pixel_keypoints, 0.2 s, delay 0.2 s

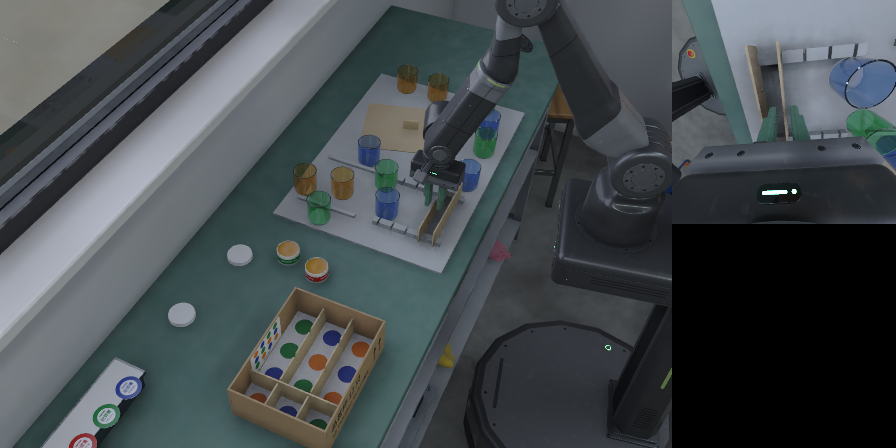R 222 -50 1683, 2 69 72, -89 -31 32, 18. Base. Camera 2066, -1 -69 -72

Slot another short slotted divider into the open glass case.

R600414507603477507588470507 B500500500
